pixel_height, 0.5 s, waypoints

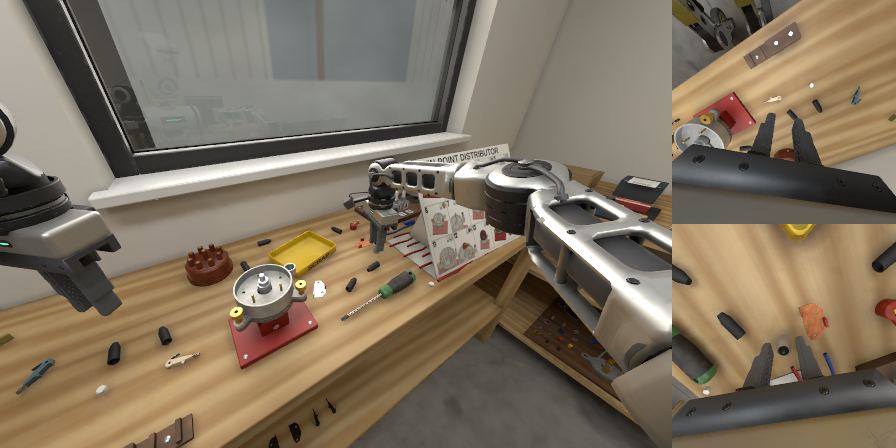R 117 381 529, 0 100 -1, -30 1 95, 32. L -300 228 192, 0 100 0, -99 0 16, 25. Base. Head -18 31. Camera 414, 0 51 86, 100 0 0

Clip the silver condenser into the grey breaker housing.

R375240041500499500468 L094300187 B500500500
